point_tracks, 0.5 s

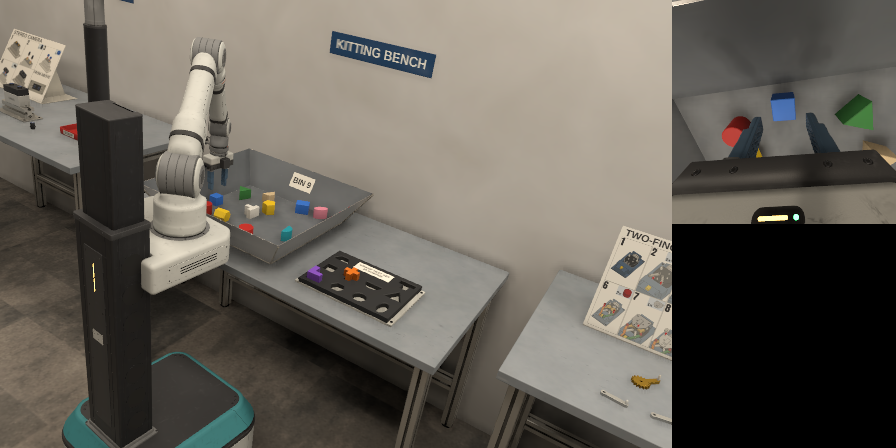R -445 -149 2124, -13 89 43, 58 -28 76, 55. Base. Camera 945, 13 -89 -44
0: (217.6, 153.0, 2.073)
1: (208.8, 185.6, 2.096)
2: (223.6, 181.0, 2.153)
base: (0.000, 0.000, 0.000)

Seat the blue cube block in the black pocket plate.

0: (217.2, 158.4, 2.081)
1: (208.4, 190.8, 2.104)
2: (223.2, 186.1, 2.161)
